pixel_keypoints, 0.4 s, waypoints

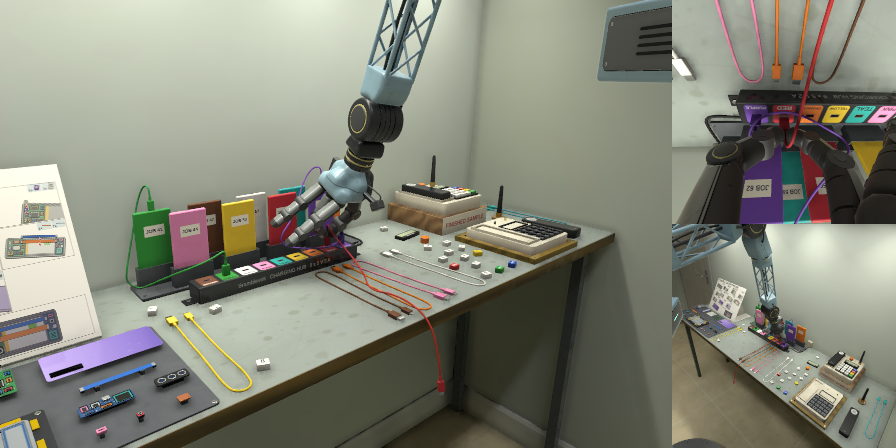R -16 13 1103, -33 77 55, -77 12 -63, 1, tips 0 -12 175, 30 127 155, 0 12 178, -30 128 153. Base. Camera 1231, 0 -96 -29

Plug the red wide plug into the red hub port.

R510447502495511500490512504t500503500m500492498r500499500 B500500500
